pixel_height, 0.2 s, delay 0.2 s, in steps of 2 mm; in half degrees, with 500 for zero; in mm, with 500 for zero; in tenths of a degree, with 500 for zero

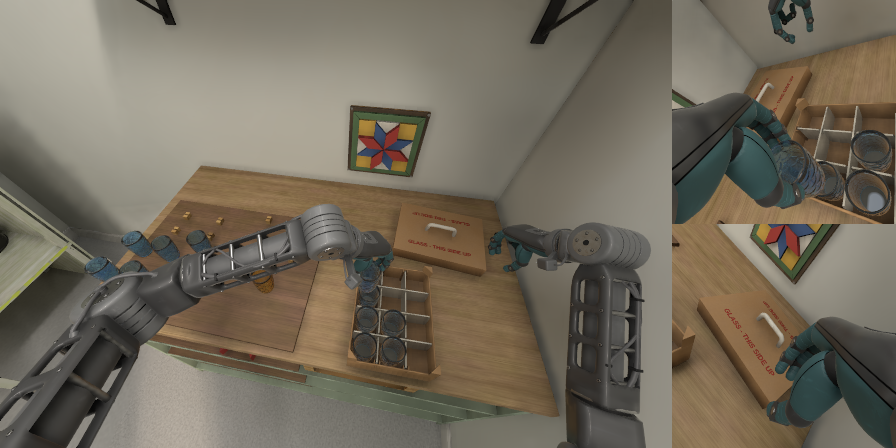R 413 538 341, 0 100 0, -17 0 99, 34, tips 15 22 124, 23 71 125, 6 71 125, -10 41 67. L 78 518 296, -1 100 0, -85 0 -53, 47, tips 15 -15 124, 24 -77 125, 7 -77 125, -10 -43 56. Base. Camera 1573, 0 76 64, 100 0 0

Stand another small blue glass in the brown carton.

R501258517500500500501t500500500i500500500m500500500r500500500 L400278518500494500485t501485498i499508499m500507498r500500500 B500500500
